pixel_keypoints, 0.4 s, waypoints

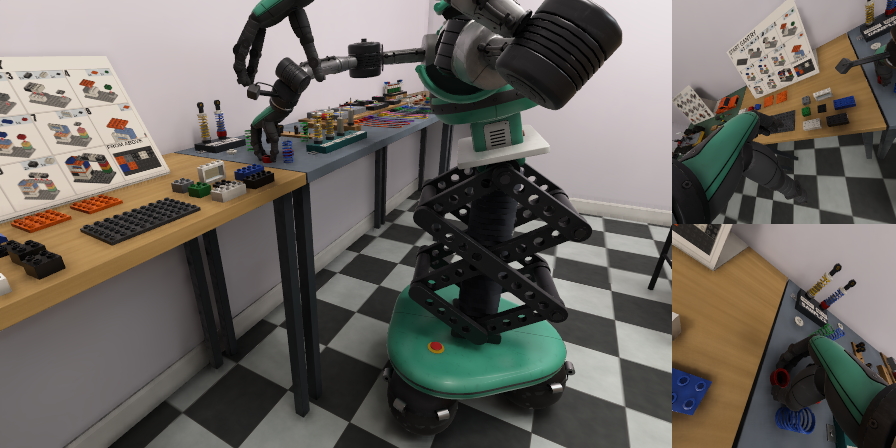R -180 -178 956, 3 91 42, -76 -25 60, 24, tips 15 26 124, 23 65 125, 7 66 126, -10 40 60, -22 40 54. L -85 -239 587, 4 91 42, 99 1 -12, 96, tips 15 12 123, 21 -106 124, 4 -106 125, -13 -107 122, -28 -104 102. Base. Camera 1042, -3 -91 -41

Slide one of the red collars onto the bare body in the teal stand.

R426291481435367487428364478t500505499i500498500m500497499r500500500l500500500 L439150501482276501412280502 B500500500
